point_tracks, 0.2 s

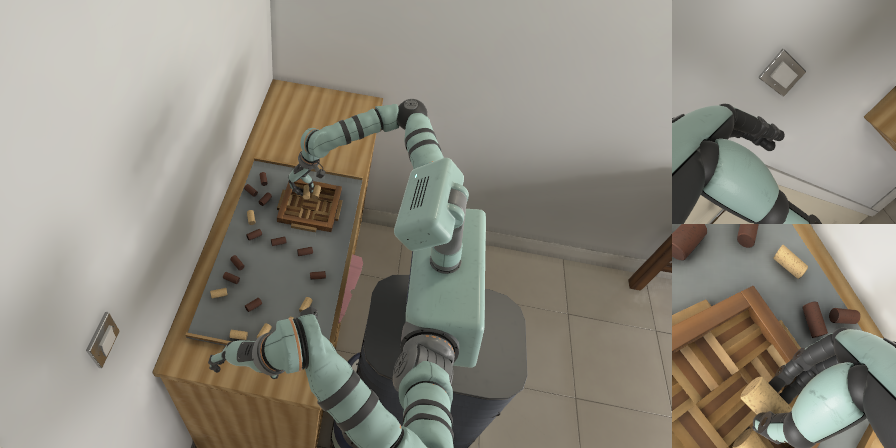R -97 -105 1703, 30 59 75, -95 17 25, 17, tips 13 22 104, 18 52 105, 4 52 106. L -158 254 941, -7 60 79, 98 18 -6, 81, tips 13 10 103, 18 -89 104, 3 -90 105. Base. Camera 1367, 7 -60 -80
0: (290.7, 164.5, 1.612)
1: (309.9, 188.8, 1.698)
2: (298.8, 191.0, 1.707)
3: (0.013, 0.022, 0.104)
4: (0.018, 0.052, 0.105)
5: (0.004, 0.052, 0.106)
10: (240.1, 338.1, 0.846)
11: (273.1, 373.5, 0.938)
12: (217.4, 362.1, 0.944)
13: (0.013, 0.010, 0.103)
14: (0.018, -0.089, 0.104)
15: (0.003, -0.090, 0.105)
base: (0.000, 0.000, 0.000)

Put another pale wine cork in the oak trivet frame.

0: (291.3, 157.7, 1.643)
1: (308.9, 183.6, 1.725)
2: (302.5, 184.4, 1.733)
3: (0.013, 0.031, 0.102)
4: (0.017, 0.047, 0.103)
5: (0.004, 0.049, 0.104)
10: (240.0, 338.1, 0.846)
11: (273.0, 373.4, 0.938)
12: (217.3, 362.0, 0.944)
